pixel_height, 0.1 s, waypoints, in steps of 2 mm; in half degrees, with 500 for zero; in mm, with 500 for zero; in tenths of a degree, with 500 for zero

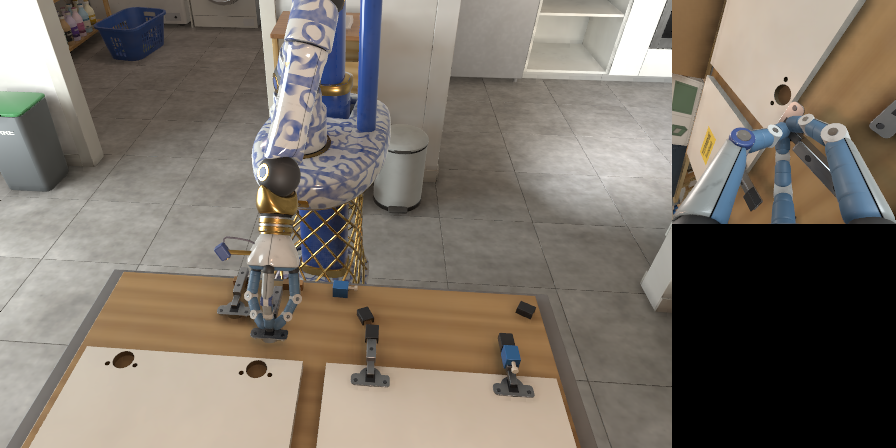R -114 672 575, -6 75 -66, 6 66 74, 1, tips 0 -1 144, 11 5 145, -11 5 146. Base. Camera 1549, 0 62 78, 100 0 0

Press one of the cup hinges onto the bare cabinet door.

R258340437495501500499t500507496i485493491m515493491 B500500500
